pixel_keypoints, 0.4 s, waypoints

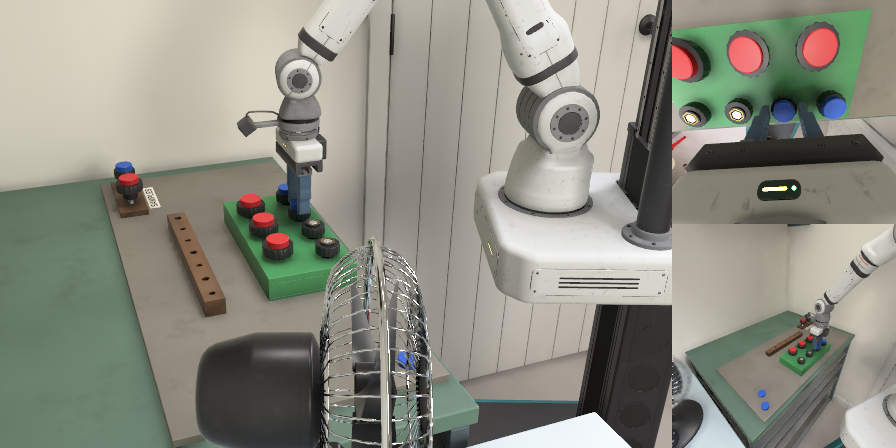R -64 -40 1356, -1 89 45, -36 -42 83, 40. Camera 658, 1 -89 -45

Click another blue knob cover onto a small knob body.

R462364499468472501458453498
